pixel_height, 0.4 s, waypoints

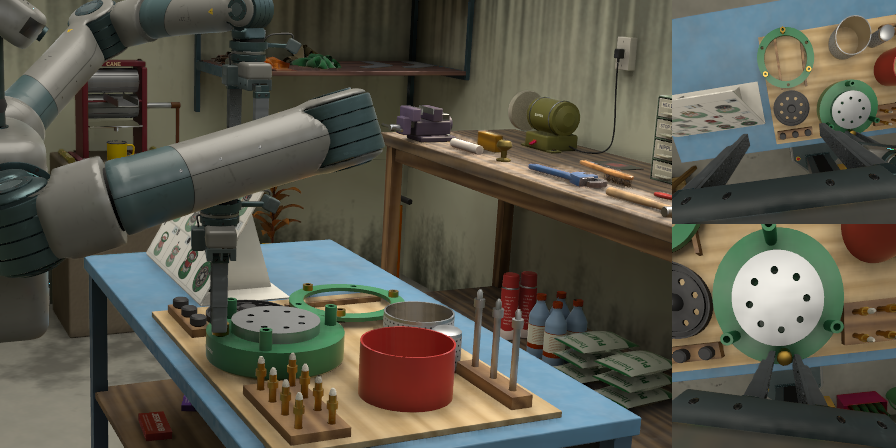R -172 559 1712, 0 100 0, 16 0 -99, 33. L -155 321 2000, 0 100 0, 40 0 -92, 128. Base. Camera 646, 1 22 98, 100 -4 0

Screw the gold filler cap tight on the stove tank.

R218321087500405500500 L245150325500500500500 B500500500
